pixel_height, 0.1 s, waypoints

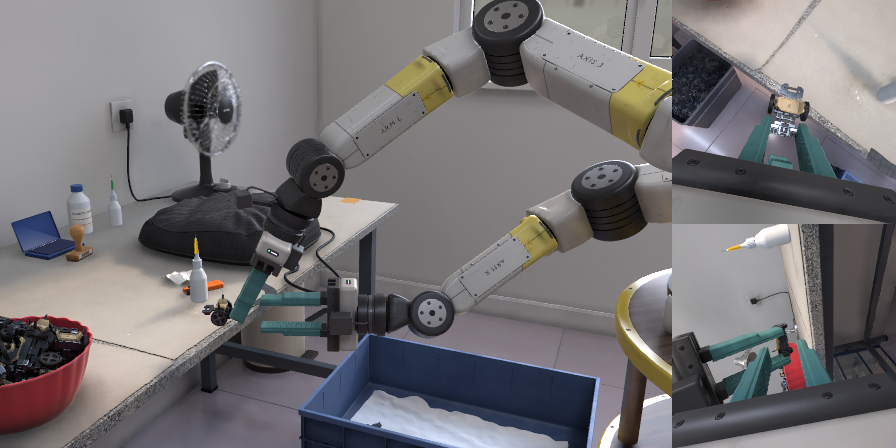R -109 455 1001, -100 0 2, 0 100 -1, 36. L -152 443 999, -46 89 1, 2 0 100, 33. Camera 507, 0 29 96, 100 0 0

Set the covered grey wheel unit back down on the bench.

R304312050501499500500 L226307063500500500495
